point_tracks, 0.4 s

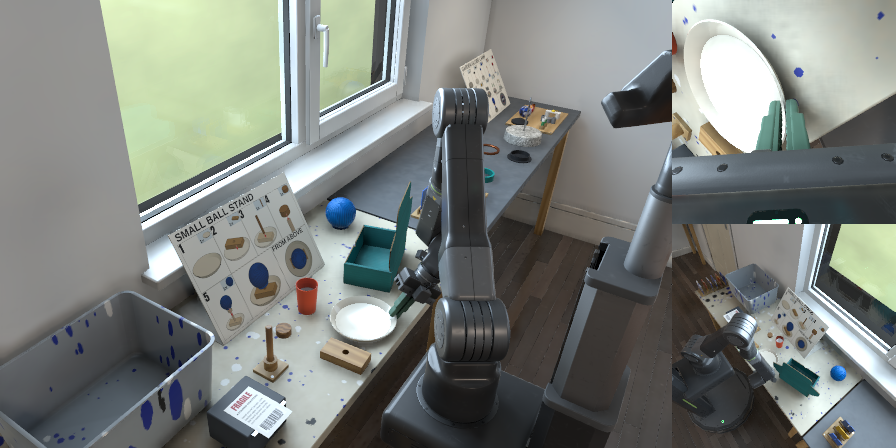R 155 231 1453, -56 75 34, 81 42 42, 4. Base. Camera 976, 2 -85 -52
0: (422.9, 278.5, 1.412)
1: (390.9, 309.8, 1.448)
2: (398.0, 313.0, 1.458)
base: (0.000, 0.000, 0.000)

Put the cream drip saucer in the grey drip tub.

0: (424.7, 264.2, 1.388)
1: (393.0, 296.8, 1.426)
2: (399.0, 299.5, 1.435)
